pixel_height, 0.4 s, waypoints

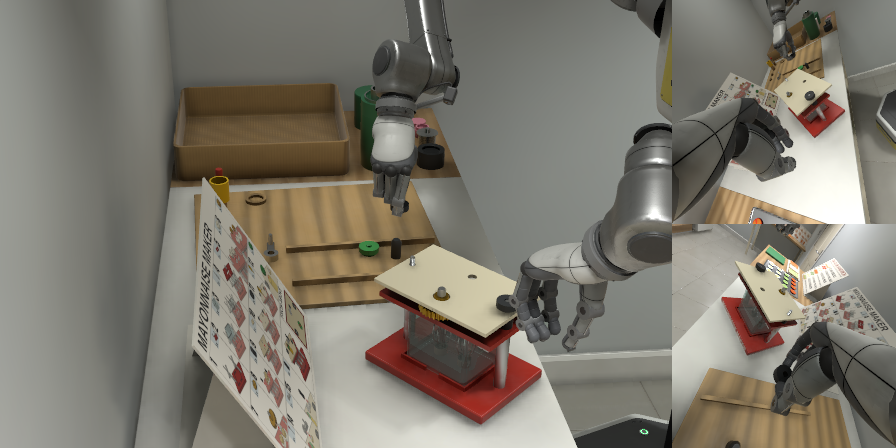R 102 770 1429, 0 100 -1, -16 -1 -99, 13, tips 16 30 122, 18 70 123, 7 49 68, -12 47 60. L 261 677 954, 0 100 0, 60 0 -80, 14, tips 16 -35 134, 25 -66 135, 6 -66 135, -11 -66 131. Base. Camera 925, 0 49 87, 100 0 0

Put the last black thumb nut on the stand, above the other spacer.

R406225186500454500487t500511497i502489496m500499500r500499500 L559331248500500500501t500500500i500500500m500500500r500500500 B500500500
